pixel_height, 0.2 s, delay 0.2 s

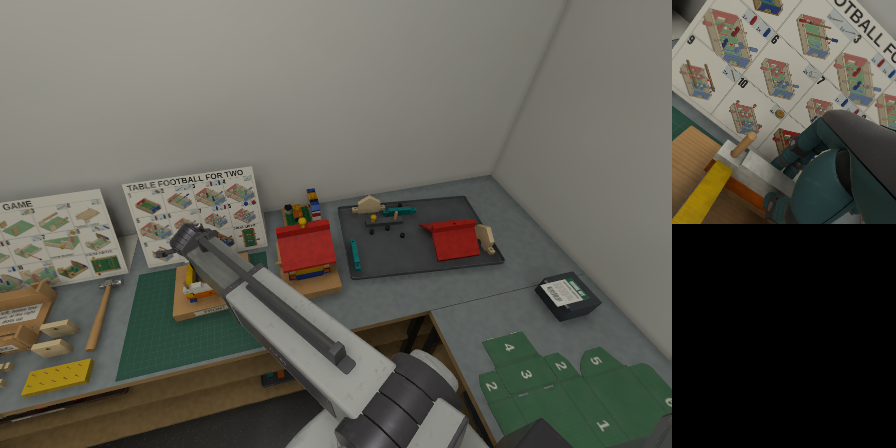R -422 801 628, -2 100 2, -25 -2 97, 20, tips 14 29 122, 24 63 123, 6 64 123, -8 29 64, -17 31 56. Base. Head -36 46. Camera 912, 0 72 69, 100 0 0

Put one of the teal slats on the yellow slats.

R205254111500500500507t501498500i500505500m500504500r500502510l500501512 B500500500 E501500
